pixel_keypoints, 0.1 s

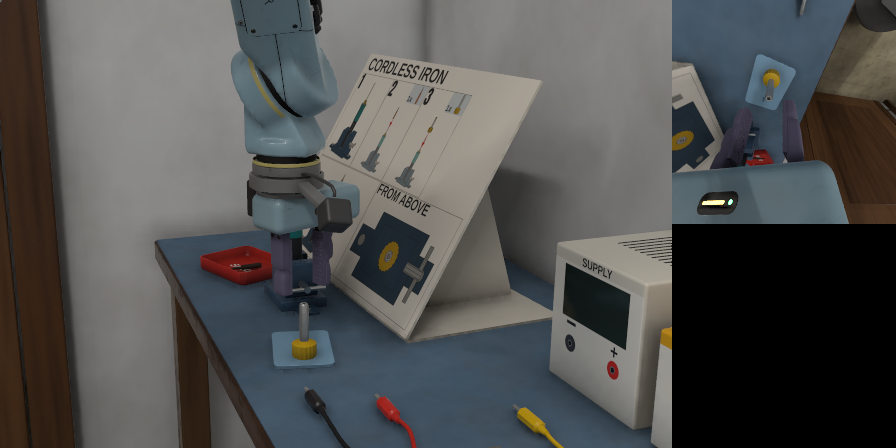R -46 54 863, 0 97 25, -74 17 -65, 37. Camera 359, 0 -97 -26

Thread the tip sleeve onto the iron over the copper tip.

R451414501475588501429607500
